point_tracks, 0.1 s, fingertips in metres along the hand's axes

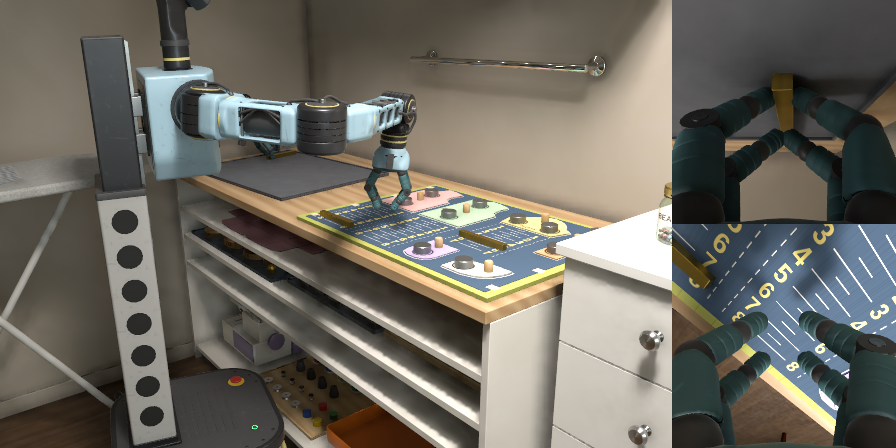R 117 -50 1519, -8 94 32, 99 12 -12, 22, tips 18 -19 131, 19 19 131, -19 19 131, -19 -19 131. L -229 -264 2393, 46 68 57, -61 -22 76, 9, tips 18 12 131, 19 -13 131, -19 -6 128, -19 6 128. Base. Camera 506, -4 -95 -31
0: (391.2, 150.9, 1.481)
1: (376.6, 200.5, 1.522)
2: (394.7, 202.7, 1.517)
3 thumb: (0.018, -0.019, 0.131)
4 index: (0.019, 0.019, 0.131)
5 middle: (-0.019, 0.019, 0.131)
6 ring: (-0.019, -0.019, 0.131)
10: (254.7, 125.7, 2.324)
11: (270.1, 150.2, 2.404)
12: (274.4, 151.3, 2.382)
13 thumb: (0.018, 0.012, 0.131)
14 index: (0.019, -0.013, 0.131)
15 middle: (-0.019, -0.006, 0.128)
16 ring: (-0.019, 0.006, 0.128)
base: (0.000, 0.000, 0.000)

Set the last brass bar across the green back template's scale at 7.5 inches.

0: (391.2, 150.9, 1.480)
1: (376.7, 200.6, 1.522)
2: (394.7, 202.7, 1.517)
4 index: (0.019, 0.020, 0.131)
6 ring: (-0.019, -0.020, 0.131)
10: (255.6, 125.9, 2.298)
11: (270.6, 151.9, 2.372)
12: (273.7, 152.7, 2.357)
13 thumb: (0.018, 0.003, 0.127)
14 index: (0.019, 0.001, 0.125)
15 middle: (-0.019, 0.001, 0.125)
16 ring: (-0.019, -0.001, 0.125)
